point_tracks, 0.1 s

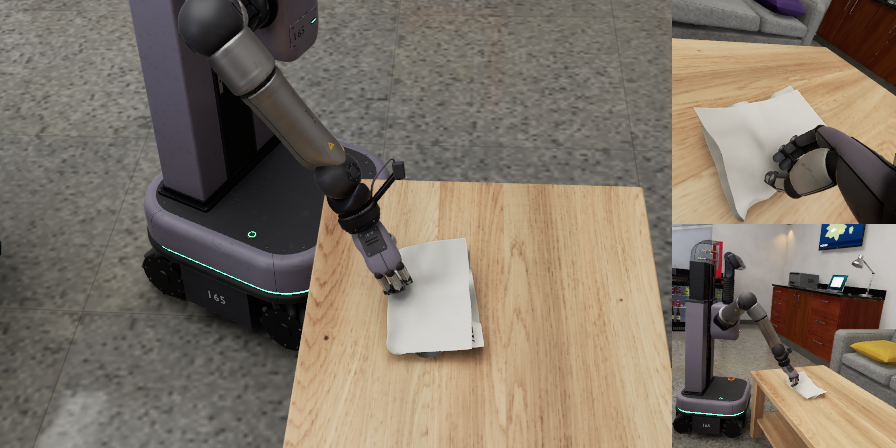R 103 78 1756, 34 46 82, 29 78 -56, 13, tips 13 27 105, 18 52 105, 4 52 105, -11 53 103. Camera 1699, -5 -74 -67
0: (376.7, 238.4, 1.657)
1: (397.3, 264.2, 1.765)
2: (404.0, 280.9, 1.747)
3: (0.013, 0.027, 0.105)
4: (0.018, 0.052, 0.105)
5: (0.004, 0.052, 0.105)
6: (-0.011, 0.053, 0.103)

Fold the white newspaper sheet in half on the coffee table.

0: (374.7, 242.1, 1.663)
1: (395.3, 267.6, 1.771)
2: (402.1, 284.4, 1.752)
3: (0.013, 0.026, 0.104)
